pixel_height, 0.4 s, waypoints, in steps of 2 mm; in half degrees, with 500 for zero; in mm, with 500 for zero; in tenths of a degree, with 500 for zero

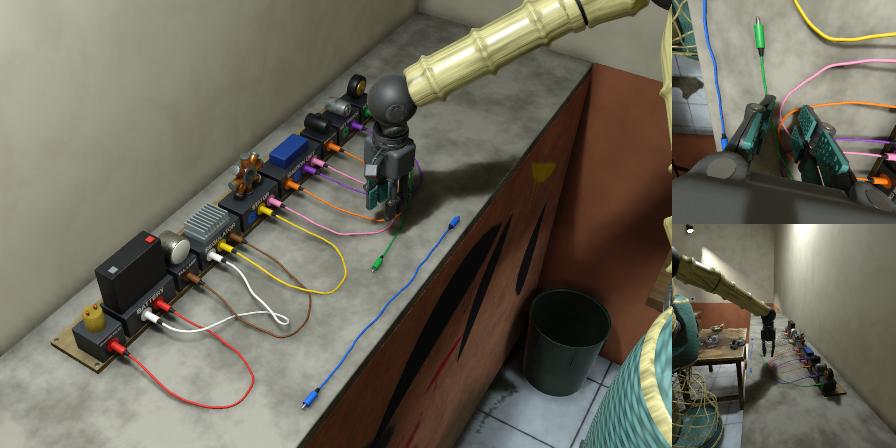R 97 962 1119, 0 100 2, -71 -1 71, 33. Base. Camera 2053, 0 67 74, 100 0 0

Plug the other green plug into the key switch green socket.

R383235536499471500500 B500500500
